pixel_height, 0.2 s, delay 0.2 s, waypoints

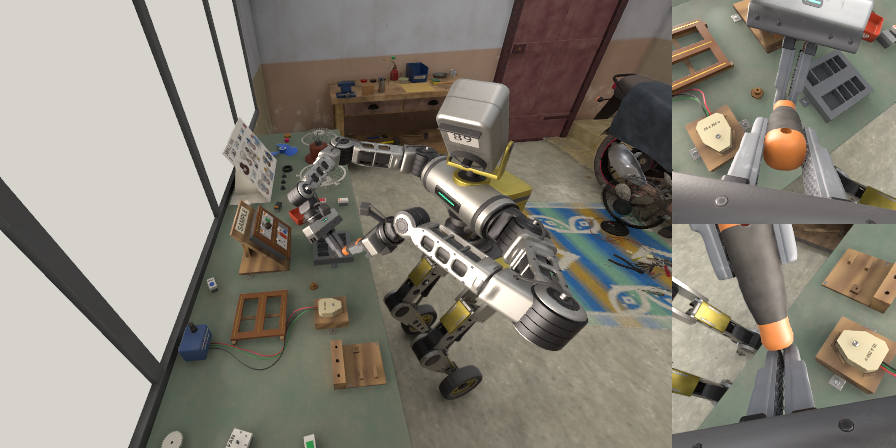R -11 632 642, 54 71 -46, -64 0 -77, 4. L 35 573 603, -53 73 44, 64 1 77, 30. Base. Camera 808, -3 63 77, 100 5 0

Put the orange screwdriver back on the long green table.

R341251176500499501496 L357245234500499500472 B500500500
